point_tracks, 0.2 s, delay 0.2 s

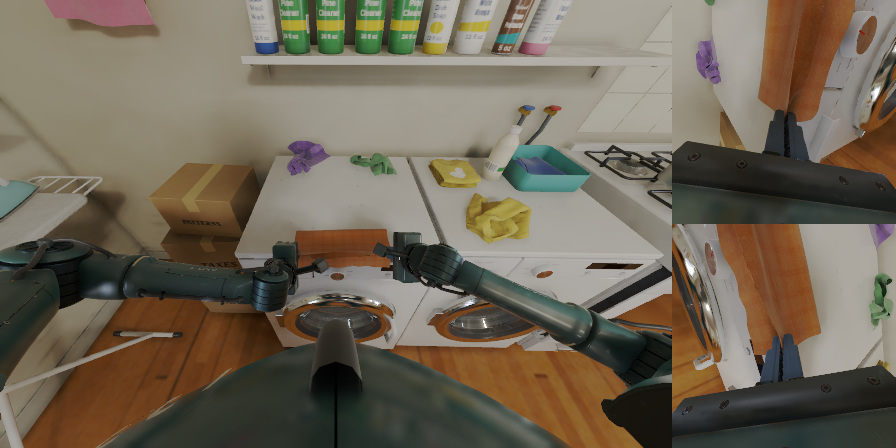R 140 75 608, -23 1 97, 2 -100 1, 2. L -109 84 600, 3 -15 99, -1 99 15, 3. Base. Head 0 45. Camera 1358, 0 -71 -71
0: (411.7, 256.8, 0.491)
1: (386.7, 254.7, 0.607)
2: (386.8, 246.6, 0.608)
10: (282.4, 270.2, 0.481)
11: (294.2, 258.5, 0.602)
12: (294.1, 250.2, 0.598)
base: (0.000, 0.000, 0.000)
head: (0.000, 0.784)

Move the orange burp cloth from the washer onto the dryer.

0: (412.3, 257.6, 0.490)
1: (385.5, 259.2, 0.606)
2: (385.8, 244.4, 0.607)
10: (282.3, 271.5, 0.480)
11: (294.1, 262.5, 0.602)
12: (293.9, 248.1, 0.596)
